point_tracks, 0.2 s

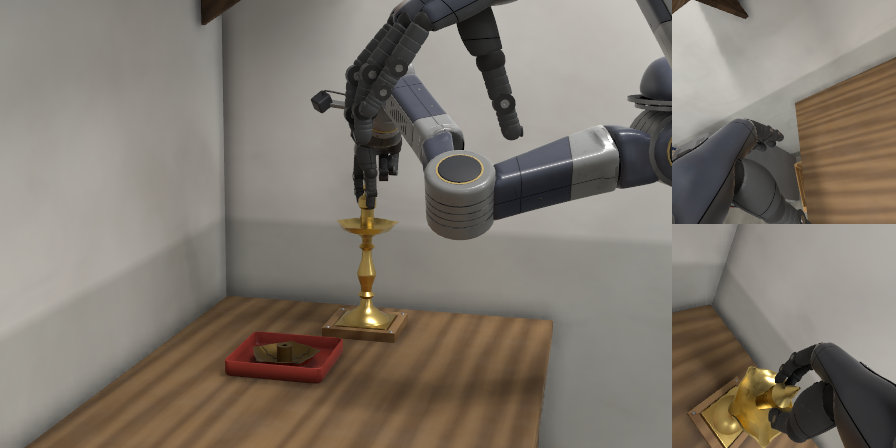R 54 -43 1695, 0 98 19, -11 -19 97, 29, tips 14 27 124, 24 70 125, 7 71 126, -10 41 56, -22 42 51. L 78 -76 785, 0 98 20, 100 -1 7, 96, tips 15 12 123, 21 -106 124, 4 -106 125, -13 -107 122, -28 -104 102. Base. Camera 528, 1 -98 -20
0: (367.3, 125.8, 1.672)
1: (369.1, 200.0, 1.671)
2: (365.0, 195.1, 1.719)
3: (0.014, 0.027, 0.124)
4: (0.024, 0.070, 0.125)
5: (0.007, 0.071, 0.126)
6: (-0.010, 0.041, 0.056)
7: (-0.022, 0.042, 0.051)
10: (439.4, -35.8, 0.760)
11: (509.4, 123.8, 0.789)
12: (360.9, 124.5, 0.780)
13: (0.015, 0.012, 0.123)
14: (0.021, -0.106, 0.124)
15: (0.004, -0.106, 0.125)
16: (-0.013, -0.107, 0.122)
17: (-0.028, -0.104, 0.102)
base: (0.000, 0.000, 0.000)

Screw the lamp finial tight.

0: (367.8, 125.9, 1.671)
1: (375.7, 199.9, 1.674)
2: (358.7, 195.3, 1.716)
3: (0.014, 0.026, 0.124)
4: (0.024, 0.071, 0.125)
5: (0.007, 0.071, 0.125)
7: (-0.021, 0.041, 0.051)
10: (438.5, -35.5, 0.761)
11: (508.7, 123.9, 0.789)
12: (360.3, 124.6, 0.781)
